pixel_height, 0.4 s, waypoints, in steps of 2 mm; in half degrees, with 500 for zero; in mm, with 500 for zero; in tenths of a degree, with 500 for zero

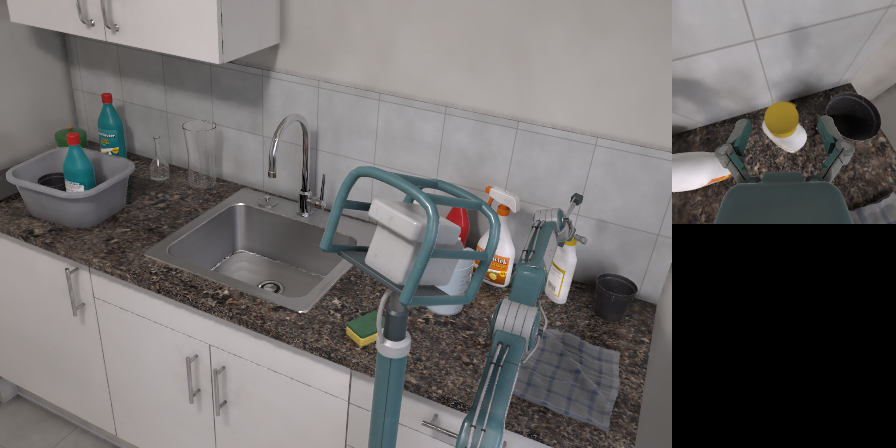R 692 879 1565, 58 53 62, 73 0 -68, 70. Base. Camera 2088, 2 49 87, 100 -5 0

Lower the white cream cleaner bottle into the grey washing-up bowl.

R571237597501499500500
